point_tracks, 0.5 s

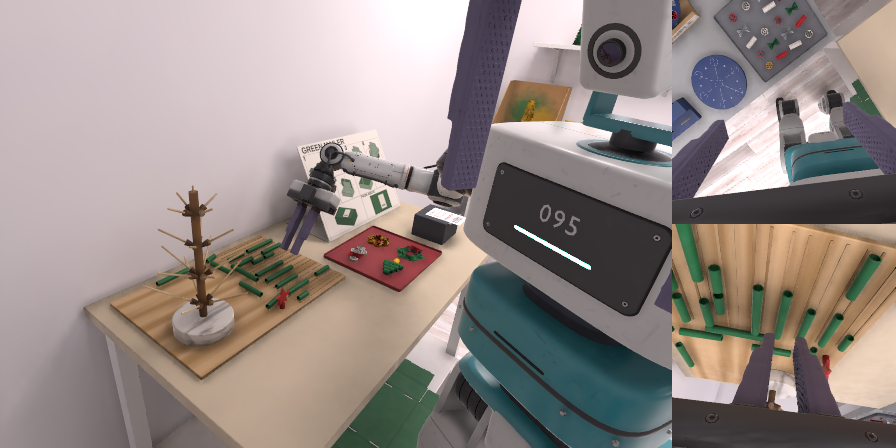R -116 59 1009, -41 90 -11, 83 32 -46, 22. L 114 -7 215, -8 90 43, -42 -43 80, 128. Base. Camera 581, 8 -90 -43
0: (309.2, 203.8, 1.022)
1: (283.0, 243.6, 1.018)
2: (295.7, 249.3, 0.999)
10: (638.2, -57.5, 0.163)
11: (456.3, 167.6, 0.274)
12: (707.8, 287.0, 0.155)
base: (0.000, 0.000, 0.000)

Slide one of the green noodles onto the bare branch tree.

0: (308.6, 210.9, 1.039)
1: (282.4, 249.8, 1.036)
2: (294.3, 255.5, 1.015)
10: (637.8, -57.1, 0.162)
11: (456.2, 168.0, 0.274)
12: (707.9, 287.5, 0.155)
